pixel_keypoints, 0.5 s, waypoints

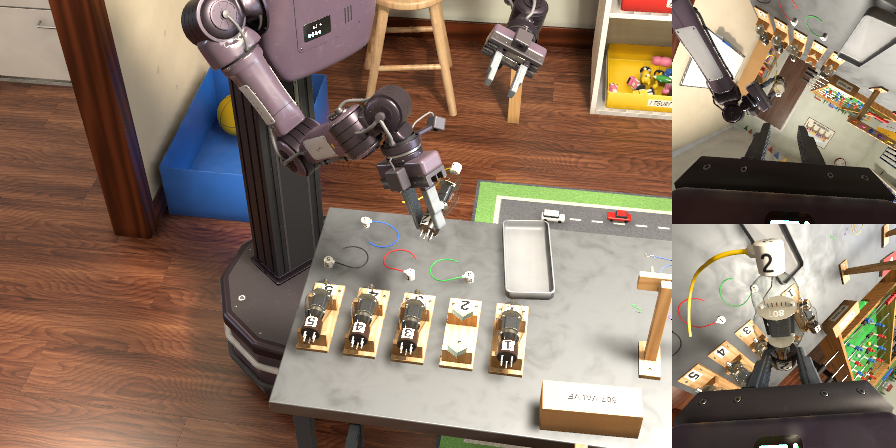R 160 -5 1726, 35 89 30, 64 0 -77, 34. L 309 -261 1883, -35 74 -57, 89 46 5, 38. Camera 1383, -5 -73 -68

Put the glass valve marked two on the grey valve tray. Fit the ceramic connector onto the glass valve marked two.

R672433549674527540686526560 L679229500677301500650280500
